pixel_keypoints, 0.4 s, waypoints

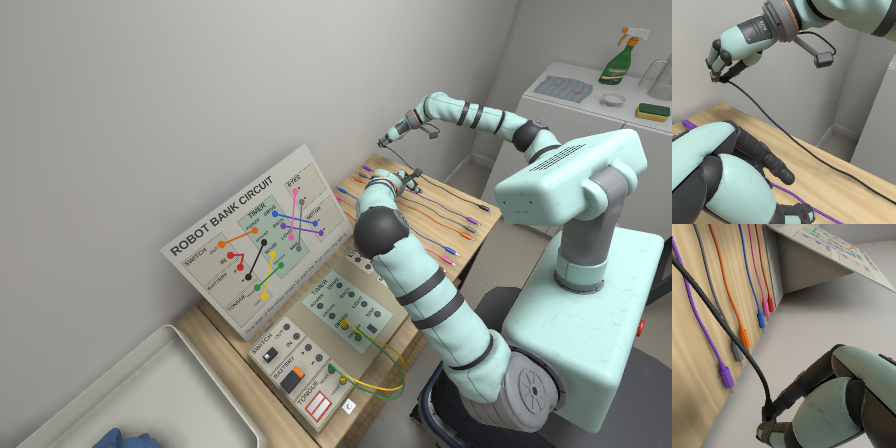R 161 -276 1046, -44 19 88, -75 46 -48, 3, tips 13 27 104, 14 48 105, 6 37 54. L 245 -111 914, 78 32 53, 20 68 -71, 12, tips 13 -22 104, 13 -56 105, 6 -37 62. Base. Camera 1568, -9 -64 -77

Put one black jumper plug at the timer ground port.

R571318428550354432548355436t501507498i501494498m500499501 L552419500580447504578440497t500500501i500500500m500500499 B500500500
